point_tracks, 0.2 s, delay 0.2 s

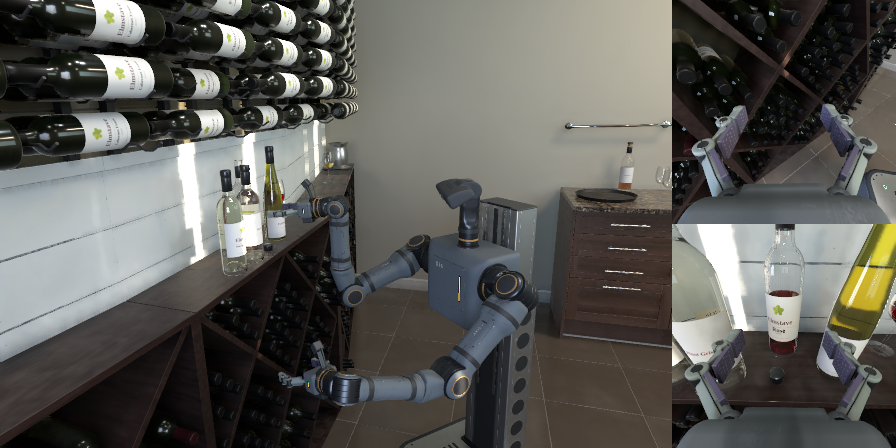R -208 -47 1560, -94 5 33, 31 -26 92, 100. L -106 407 1262, -57 6 82, 80 -19 57, 95. Camera 1568, -4 -96 -26
0: (306.7, 207.6, 1.520)
1: (267.0, 213.6, 1.505)
2: (282.0, 205.7, 1.615)
10: (320.3, 377.7, 1.163)
11: (314.2, 360.9, 1.294)
12: (279.3, 376.2, 1.229)

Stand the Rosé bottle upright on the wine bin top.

done
